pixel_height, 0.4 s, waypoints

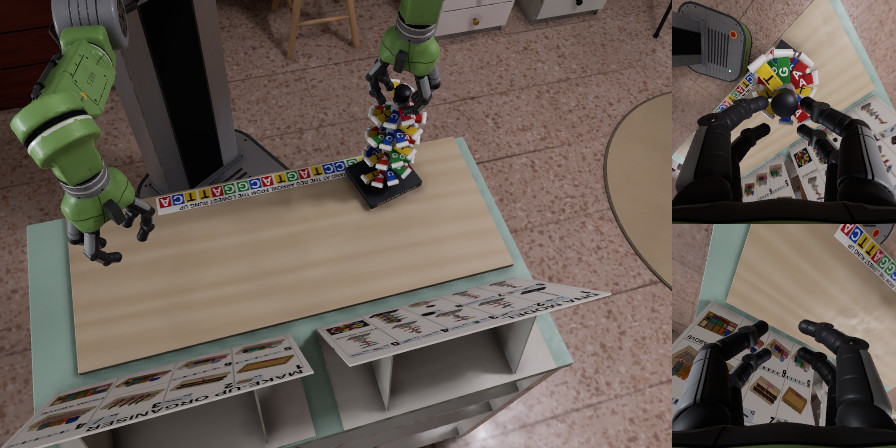R -283 801 422, 4 100 -3, 66 0 75, 33, tips 19 -24 146, 18 24 147, -18 24 147, -18 -24 146. L 157 769 701, 0 100 0, 89 0 -46, 34, tips 19 25 146, 18 -25 146, -18 -24 146, -18 25 146. Base. Camera 1063, 5 87 50, 100 -6 0

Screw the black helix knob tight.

R120237262500500500501t500500500i500500500m500500500r500500500 L407096295500395500499t500500500i500500500m500500500r500500500 B500500500
